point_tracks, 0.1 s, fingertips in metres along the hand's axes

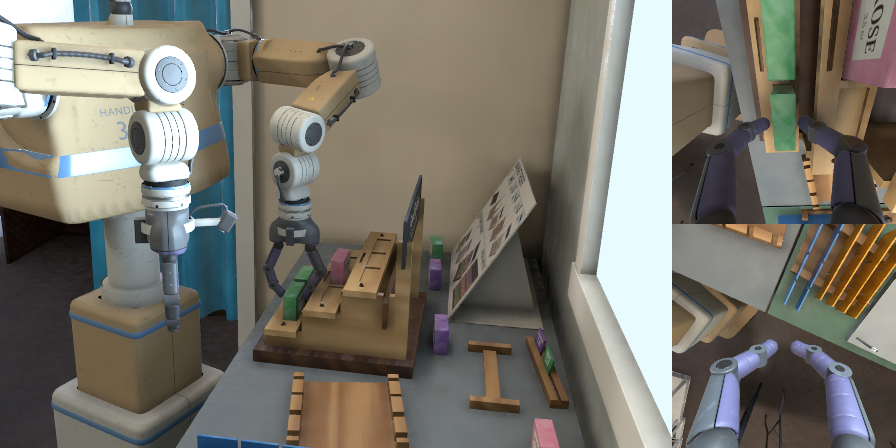R -214 120 936, -1 97 26, 23 26 -94, 14, tips 0 -16 146, 0 15 147. L -78 124 1340, -2 95 32, 98 8 -17, 32, tips 0 24 146, 0 -24 147. Base. Camera 638, 2 -95 -30
0: (166.8, 226.0, 0.904)
1: (171.0, 309.9, 0.952)
2: (171.5, 319.8, 0.919)
3 thumb: (0.000, -0.016, 0.146)
4 index: (0.000, 0.015, 0.147)
10: (293.5, 229.0, 1.302)
11: (306.8, 291.0, 1.336)
12: (279.7, 288.2, 1.345)
13 thumb: (0.000, 0.024, 0.146)
14 index: (0.000, -0.024, 0.147)
base: (0.000, 0.000, 0.000)

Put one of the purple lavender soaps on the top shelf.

0: (167.1, 226.0, 0.904)
1: (171.2, 309.9, 0.952)
2: (171.7, 319.7, 0.919)
3 thumb: (0.000, -0.015, 0.147)
10: (294.4, 215.2, 1.295)
11: (308.7, 278.0, 1.328)
12: (279.7, 275.2, 1.338)
13 thumb: (0.000, 0.026, 0.146)
14 index: (0.000, -0.025, 0.147)
